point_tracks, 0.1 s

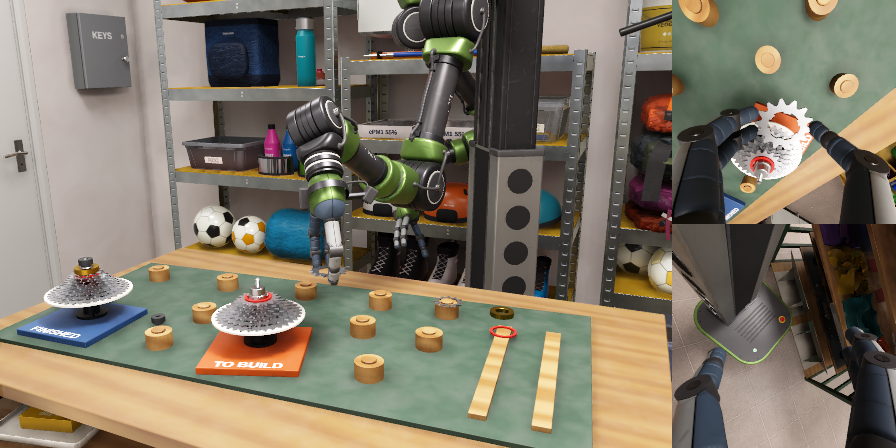R 228 72 1774, 10 93 -34, -59 -22 -78, 126, tips 0 -75 146, 12 74 147, -12 74 147. L -12 70 966, 2 97 26, 22 24 -94, 55, tips 0 36 145, 12 -36 147, -12 -36 147. Base. Camera 1352, -2 -97 -24
0: (406.4, 209.7, 1.815)
1: (423.6, 251.8, 1.831)
2: (399.4, 242.3, 1.718)
3: (0.000, -0.075, 0.146)
4: (0.012, 0.074, 0.147)
5: (-0.012, 0.074, 0.147)
10: (325.4, 193.6, 0.935)
11: (332.4, 273.8, 0.931)
12: (322.7, 259.4, 1.001)
13: (0.000, 0.036, 0.145)
14: (0.012, -0.036, 0.147)
15: (-0.012, -0.036, 0.147)
base: (0.000, 0.000, 0.000)

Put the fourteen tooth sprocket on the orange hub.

0: (406.4, 209.8, 1.815)
1: (423.6, 251.8, 1.831)
2: (399.4, 242.3, 1.718)
10: (304.9, 193.7, 0.937)
11: (306.8, 272.5, 0.938)
12: (307.5, 260.5, 0.996)
13: (0.000, 0.031, 0.145)
14: (0.012, -0.032, 0.147)
15: (-0.012, -0.032, 0.146)
